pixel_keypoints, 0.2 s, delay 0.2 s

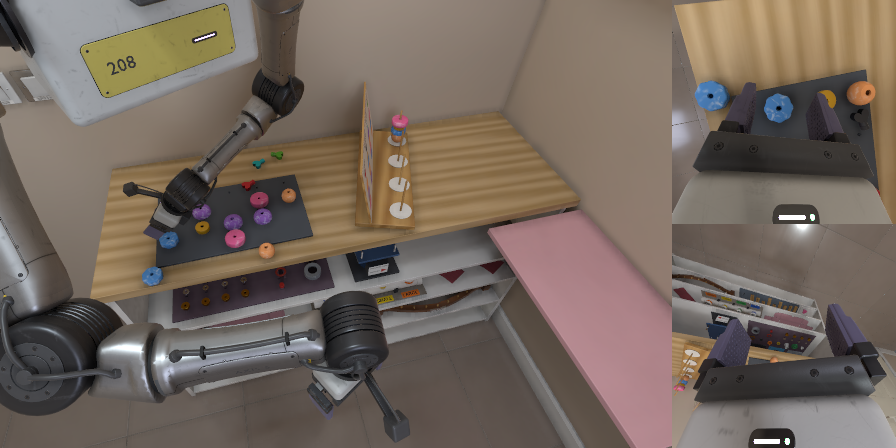R 18 239 582, -1 65 76, -73 52 -45, 94. L -456 -4 979, -68 44 59, 7 -76 65, 63. Base. Camera 1679, 1 -65 -76

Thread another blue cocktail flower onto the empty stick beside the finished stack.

R514685500 L349483539 B500500500
